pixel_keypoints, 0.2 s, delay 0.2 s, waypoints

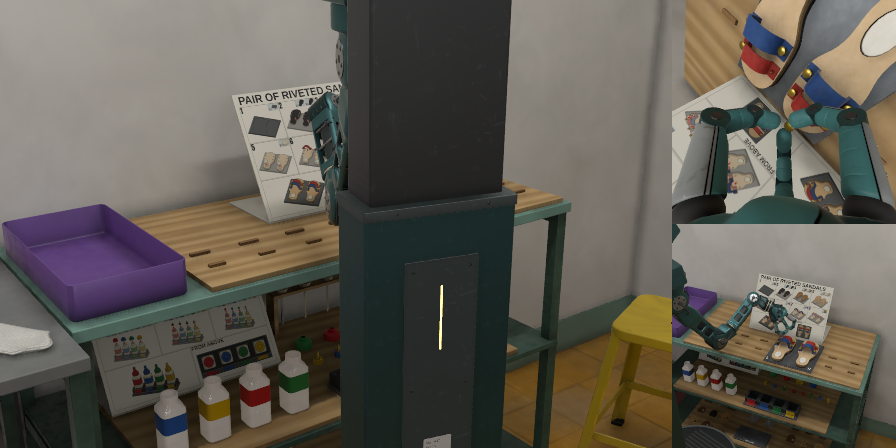R 105 -123 1999, 33 67 66, -68 66 -33, 13, tips 0 -14 136, 13 8 137, -13 8 137. Base. Camera 636, -1 -95 -32

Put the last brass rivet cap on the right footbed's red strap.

R544358518567413512560421514t500500500i480488481m522487479 B500500501
